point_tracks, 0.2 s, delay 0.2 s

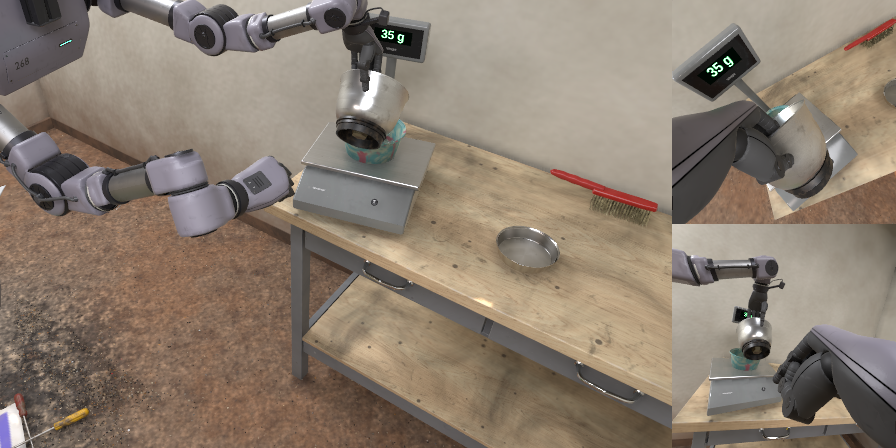R -119 -77 1054, 15 12 98, 75 -66 -3, 0, tips 21 44 80, 20 47 124, 5 44 74, -11 40 66, -27 38 60. L 70 -314 1263, -8 94 34, -45 27 -85, 0, tips 16 -41 122, 21 -57 124, 5 -53 125, -11 -55 122, -33 -72 108. Base. Camera 1733, 5 -77 -64
0: (253.9, 169.4, 0.936)
1: (268.3, 186.1, 1.054)
2: (276.1, 179.1, 1.054)
3: (0.021, 0.044, 0.080)
4: (0.020, 0.047, 0.124)
5: (0.005, 0.044, 0.074)
6: (-0.011, 0.040, 0.066)
7: (-0.027, 0.038, 0.060)
10: (370.9, 29.8, 1.222)
11: (363.9, 85.6, 1.255)
12: (367.5, 85.0, 1.272)
13: (0.016, -0.041, 0.122)
14: (0.021, -0.057, 0.124)
15: (0.005, -0.053, 0.125)
16: (-0.011, -0.055, 0.122)
17: (-0.033, -0.072, 0.108)
base: (0.000, 0.000, 0.000)

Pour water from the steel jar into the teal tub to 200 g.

0: (254.4, 169.2, 0.936)
1: (268.7, 186.0, 1.054)
2: (276.5, 179.0, 1.053)
4: (0.020, 0.046, 0.125)
7: (-0.027, 0.037, 0.060)
10: (371.9, 28.0, 1.226)
11: (364.8, 83.7, 1.256)
12: (368.3, 83.4, 1.273)
13: (0.019, -0.069, 0.107)
14: (0.020, -0.041, 0.117)
15: (0.005, -0.043, 0.118)
16: (-0.011, -0.050, 0.120)
17: (-0.042, -0.070, 0.108)
base: (0.000, 0.000, -0.001)
